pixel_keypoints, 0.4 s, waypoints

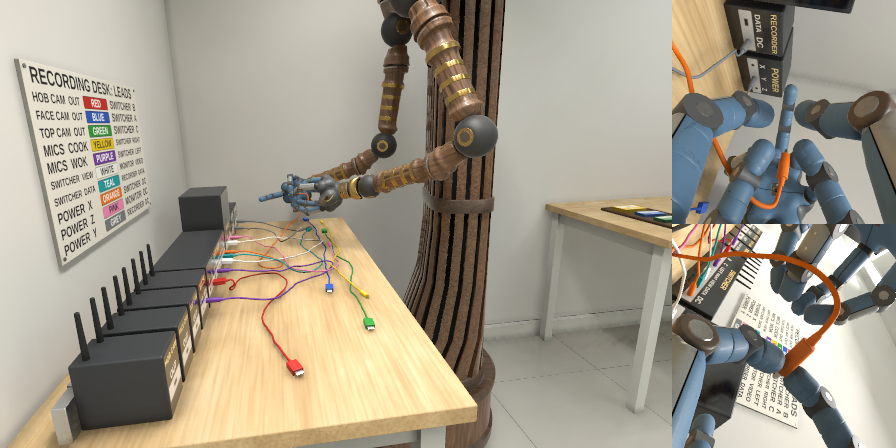R -174 -114 1546, -7 18 -98, -16 -97 -17, 7, tips 0 -13 162, 116 0 177, 0 13 162, -116 0 177. L -143 -95 1466, -91 12 39, -40 -40 -82, 31, tips 0 26 179, 25 0 179, 0 -25 179, -25 0 179. Base. Camera 436, -3 -97 -25

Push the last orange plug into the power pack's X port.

R460450500455458499454452501t500506496i500500499m500492494r500500500 L495448518467447537473457526i500500501m500500500r500500500 B500500500
